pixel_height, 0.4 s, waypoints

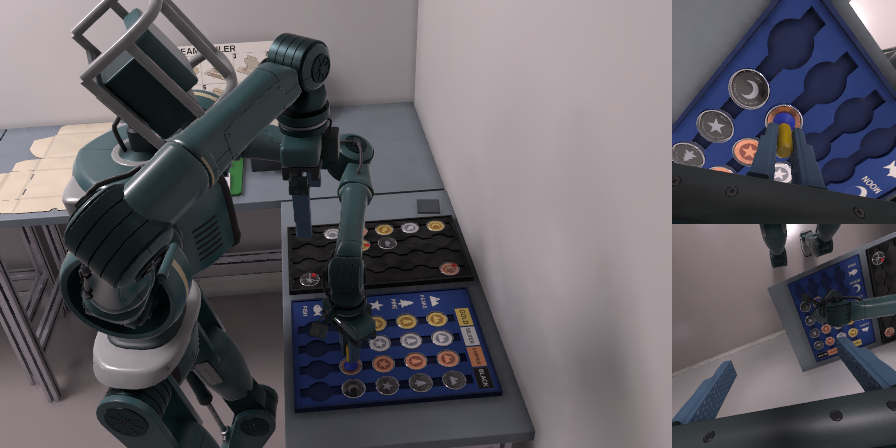R -57 541 760, 0 100 0, 8 0 100, 110. L -7 1008 898, 1 100 0, -59 0 81, 15. Base. Camera 1059, -2 61 79, 100 4 0

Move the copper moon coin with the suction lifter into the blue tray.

R308202518 L349350050482500498485
